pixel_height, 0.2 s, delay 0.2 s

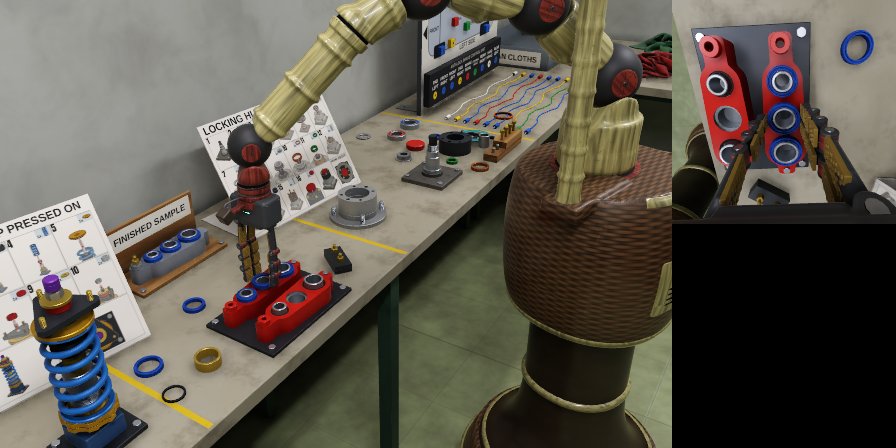R -184 726 1135, -1 100 -1, -81 0 58, 46. Base. Camera 799, -2 48 88, 100 5 0

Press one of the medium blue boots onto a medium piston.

R262273070500500500494 B500500500
